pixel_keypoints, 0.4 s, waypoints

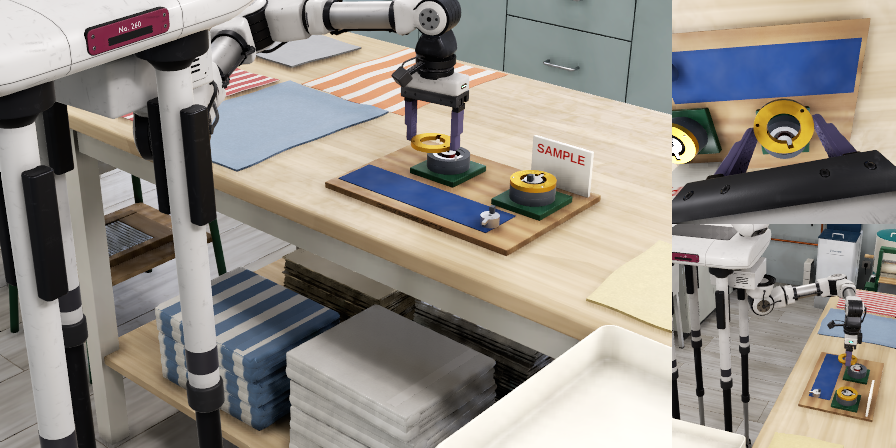R 172 -153 1985, 1 90 44, -83 -24 51, 77. Base. Camera 834, -1 -90 -44

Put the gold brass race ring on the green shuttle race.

R614277516626381516596362518 B500500500
